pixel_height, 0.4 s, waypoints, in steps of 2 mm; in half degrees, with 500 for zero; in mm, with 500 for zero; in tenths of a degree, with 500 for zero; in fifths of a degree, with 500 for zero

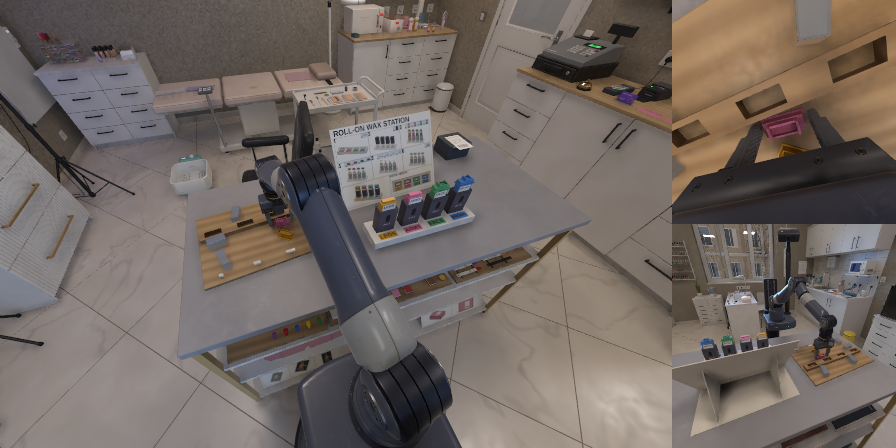R -196 669 625, 0 100 0, 95 0 31, 68. Base. Head -18 48. Camera 1575, 0 74 67, 100 0 0

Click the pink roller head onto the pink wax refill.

R280220453500500500460 B500500500
